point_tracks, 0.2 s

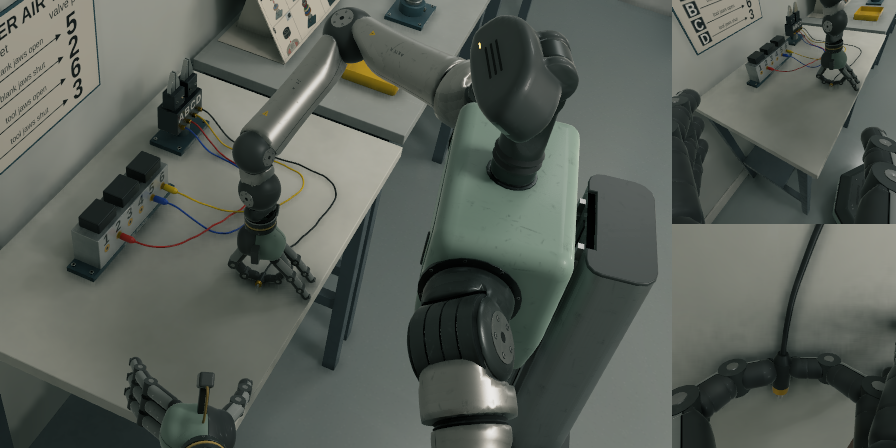R -143 112 1758, -3 75 67, 99 13 -10, 7, tips 0 -14 126, 23 92 138, 0 10 129, -23 90 139. L -194 213 1191, -24 -40 88, 94 11 31, 126, tips 0 76 145, 23 -74 147, 0 -74 147, -23 -74 147. Base. Camera 1333, 12 -70 -70
0: (260.3, 234.8, 1.678)
1: (255.1, 279.1, 1.759)
2: (268.5, 281.0, 1.756)
3: (0.000, -0.014, 0.126)
4: (0.023, 0.092, 0.138)
5: (0.000, 0.010, 0.129)
6: (-0.023, 0.090, 0.139)
10: (198.5, 439.7, 1.086)
11: (242.8, 387.0, 1.214)
12: (133.3, 380.5, 1.169)
13: (0.000, 0.076, 0.145)
14: (0.023, -0.074, 0.147)
15: (0.000, -0.074, 0.147)
16: (-0.023, -0.074, 0.147)
base: (0.000, 0.000, 0.000)

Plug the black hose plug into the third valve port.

0: (260.7, 230.9, 1.672)
1: (257.5, 276.1, 1.752)
2: (267.5, 277.5, 1.750)
3: (0.000, 0.001, 0.118)
4: (0.023, 0.086, 0.142)
5: (0.000, -0.015, 0.111)
6: (-0.023, 0.084, 0.143)
10: (198.3, 439.5, 1.086)
11: (242.6, 386.9, 1.214)
12: (133.1, 380.3, 1.169)
